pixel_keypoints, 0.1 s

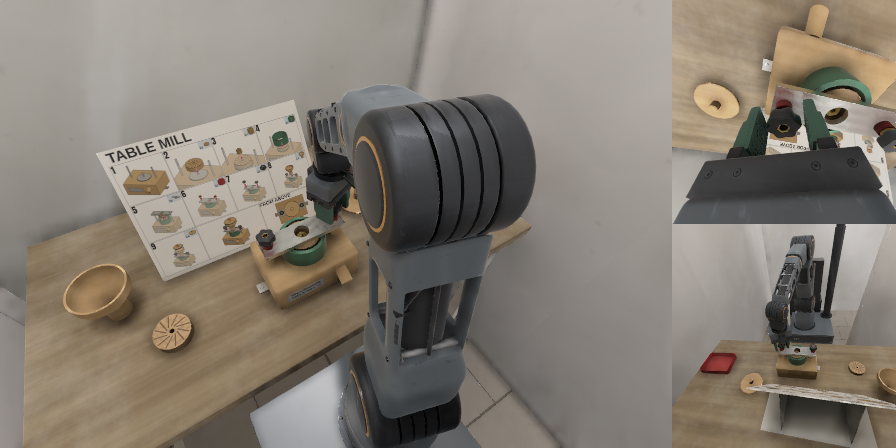R -7 -33 680, 0 65 76, -57 63 -53, 45. Base. Camera 662, 0 -65 -76

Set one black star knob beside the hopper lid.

R495407500499469485492480516 B500500500
